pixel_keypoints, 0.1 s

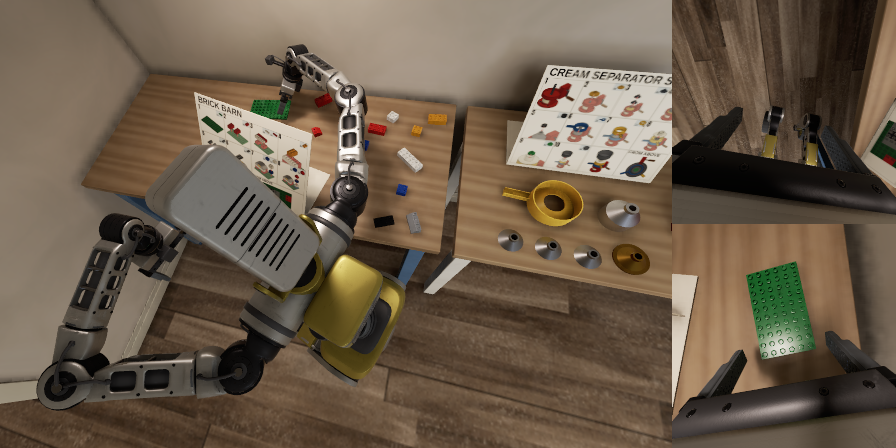R -203 -481 1155, -38 31 87, 12 -92 38, 110. L -423 93 812, 10 39 92, 51 -81 29, 110. Base. Camera 907, -10 -39 -92

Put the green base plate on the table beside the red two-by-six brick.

R455282508 B500500500
